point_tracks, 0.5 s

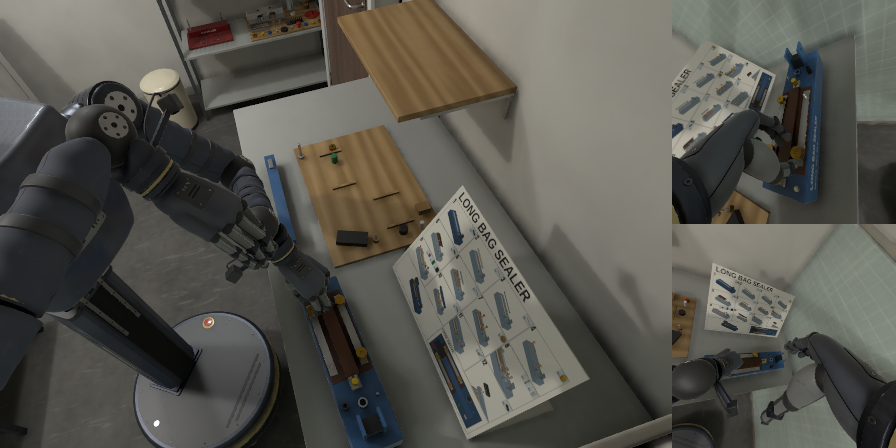R -152 23 614, 8 59 80, 95 20 -24, 96, tips 15 -12 123, 21 106 124, 4 106 125, -13 107 122, -28 104 102. L -57 174 894, 9 59 80, -80 -44 41, 30, tips 16 -24 124, 24 -69 125, 6 -69 125, -10 -40 62, -22 -39 57. Camera 931, -8 -59 -80
0: (207.6, 184.9, 0.518)
1: (200.3, 230.3, 0.628)
2: (269.0, 246.1, 0.600)
3: (0.015, -0.012, 0.123)
4: (0.021, 0.106, 0.124)
5: (0.004, 0.106, 0.125)
6: (-0.013, 0.107, 0.122)
7: (-0.028, 0.104, 0.102)
10: (300.8, 275.2, 0.798)
11: (300.5, 296.2, 0.905)
12: (318.0, 308.0, 0.884)
13: (0.016, -0.024, 0.124)
14: (0.024, -0.069, 0.125)
15: (0.006, -0.069, 0.125)
16: (-0.010, -0.040, 0.062)
17: (-0.022, -0.039, 0.057)

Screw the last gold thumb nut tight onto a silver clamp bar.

0: (207.5, 184.7, 0.518)
1: (200.3, 230.2, 0.628)
2: (268.9, 246.0, 0.600)
10: (300.9, 275.3, 0.799)
11: (296.3, 293.3, 0.910)
12: (322.5, 311.0, 0.879)
13: (0.014, 0.004, 0.126)
14: (0.020, -0.099, 0.127)
15: (0.005, -0.044, 0.094)
16: (-0.010, -0.040, 0.066)
17: (-0.021, -0.039, 0.059)
